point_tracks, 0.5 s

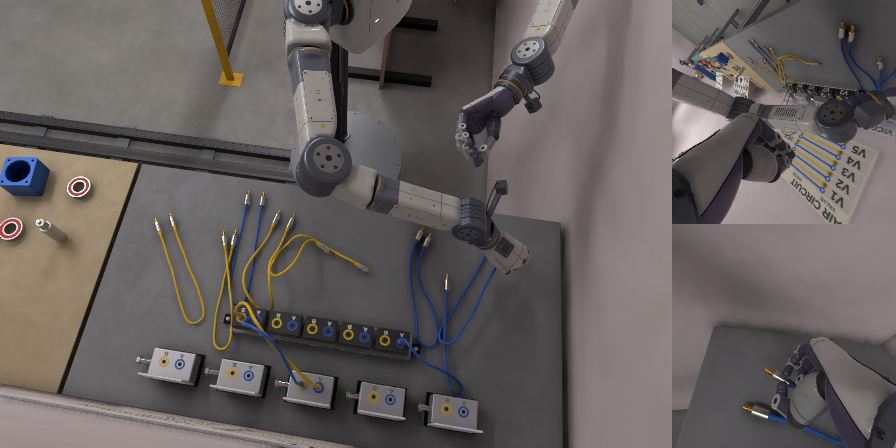R 406 69 1198, 20 18 96, 81 53 -27, 1, tips 19 36 105, 18 58 108, 7 45 63, -10 43 56, -22 42 50. L 277 -127 973, -15 90 -41, 85 -10 -52, 0, tips 14 -46 122, 22 -51 126, 4 -49 125, -13 -51 122, -28 -53 109. Base. Camera 1184, -1 -38 -92
0: (512.2, 244.8, 1.083)
1: (501.2, 249.5, 1.201)
2: (509.1, 254.2, 1.196)
3: (0.019, 0.036, 0.105)
4: (0.018, 0.058, 0.108)
5: (0.007, 0.045, 0.063)
6: (-0.010, 0.043, 0.056)
7: (-0.022, 0.042, 0.050)
10: (479.7, 107.5, 1.023)
11: (483.1, 156.5, 0.968)
12: (472.8, 158.2, 0.979)
13: (0.014, -0.046, 0.122)
14: (0.022, -0.051, 0.126)
15: (0.004, -0.049, 0.125)
16: (-0.013, -0.051, 0.122)
17: (-0.028, -0.053, 0.109)
base: (0.000, 0.000, 0.000)

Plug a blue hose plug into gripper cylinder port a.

0: (480.9, 235.8, 1.033)
1: (467.9, 239.9, 1.153)
2: (476.7, 242.1, 1.150)
3: (0.021, 0.054, 0.094)
4: (0.022, 0.040, 0.096)
7: (-0.021, 0.041, 0.051)
10: (479.4, 107.5, 1.023)
11: (482.9, 156.5, 0.968)
12: (472.3, 158.3, 0.979)
13: (0.019, -0.068, 0.111)
14: (0.019, -0.035, 0.119)
15: (0.005, -0.044, 0.122)
16: (-0.013, -0.052, 0.122)
17: (-0.027, -0.053, 0.109)
